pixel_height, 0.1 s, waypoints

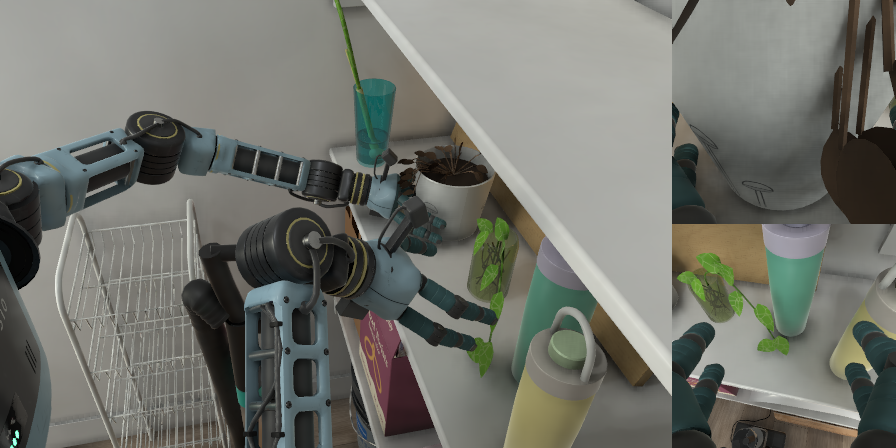R 122 464 478, 76 56 33, 40 0 -92, 101, tips 19 -59 131, 19 59 132, -19 59 132, -19 -58 132. L 191 634 882, 98 17 -12, -12 0 -99, 112, tips 19 81 122, 19 -80 122, -19 -77 125, -19 75 126. Camera 675, 0 61 79, 100 0 0

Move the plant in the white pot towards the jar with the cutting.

R443292211500501500501t500499500i500501500m500501500r500500500 L439205040500500501500t500500500i500499499m500496498r500505497
